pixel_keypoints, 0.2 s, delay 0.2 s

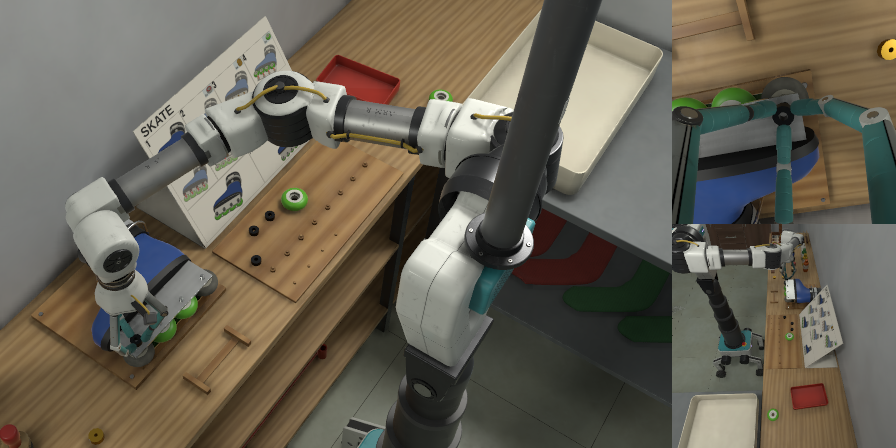R -360 206 1551, -4 60 80, -97 18 -18, 16, tips 0 -15 199, 13 7 199, -13 7 199. Base. Camera 1487, 4 -60 -80

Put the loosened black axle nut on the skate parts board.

R303588507318642504306642509t500509498i493493497m507493497
